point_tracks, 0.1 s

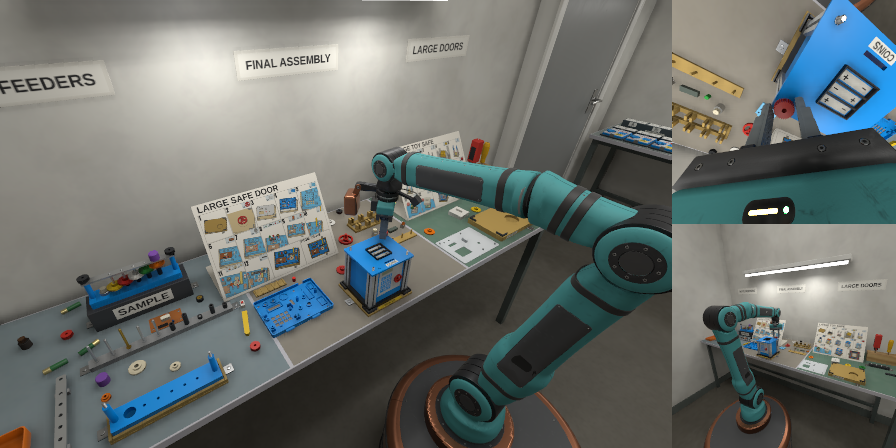R 148 23 1037, -1 83 56, -23 55 -81, 31. Base. Camera 771, 1 -83 -56
0: (386.4, 196.7, 0.970)
1: (383.6, 225.8, 1.058)
2: (381.7, 235.2, 1.017)
base: (0.000, 0.000, 0.000)

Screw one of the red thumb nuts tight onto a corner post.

0: (386.4, 196.7, 0.970)
1: (378.9, 226.0, 1.057)
2: (386.7, 235.0, 1.018)
